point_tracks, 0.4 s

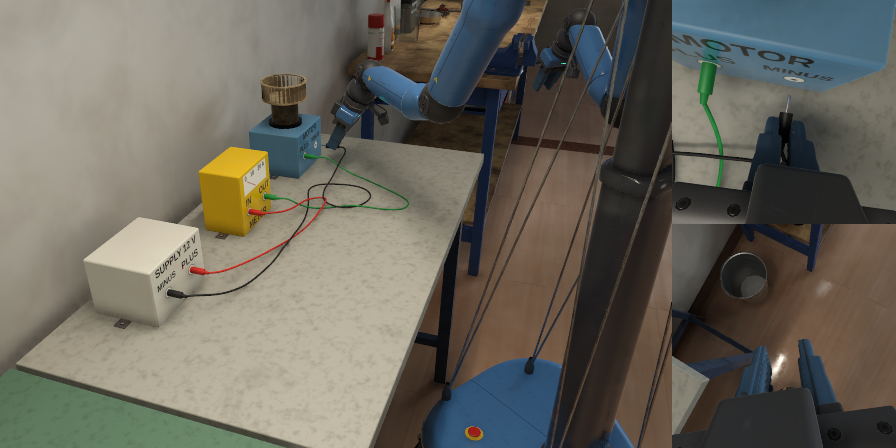R 592 -399 1822, -16 52 84, 95 -17 28, 28. L -5 -223 1747, -41 71 58, 34 -47 82, 11. Base. Camera 733, -1 -87 -49
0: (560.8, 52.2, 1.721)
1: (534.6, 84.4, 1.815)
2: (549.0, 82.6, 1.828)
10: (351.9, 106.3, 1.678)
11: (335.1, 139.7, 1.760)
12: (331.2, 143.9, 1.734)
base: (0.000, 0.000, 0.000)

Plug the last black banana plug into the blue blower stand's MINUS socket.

0: (560.6, 52.2, 1.721)
1: (534.4, 84.4, 1.815)
2: (548.8, 82.6, 1.829)
10: (347.0, 106.5, 1.686)
11: (329.9, 140.6, 1.763)
12: (327.3, 143.2, 1.747)
